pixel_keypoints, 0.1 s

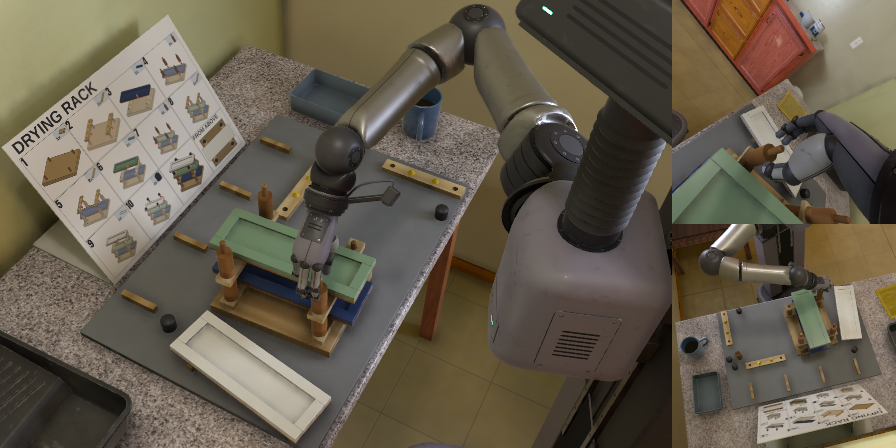R -25 85 1089, -1 68 73, -41 67 -62, 37, tips 13 14 104, 20 64 106, 6 64 105, -8 34 53. Base. Camera 1055, 1 -66 -75

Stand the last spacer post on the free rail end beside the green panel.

R482470475492534479474578476t500500499i500500500r500500502
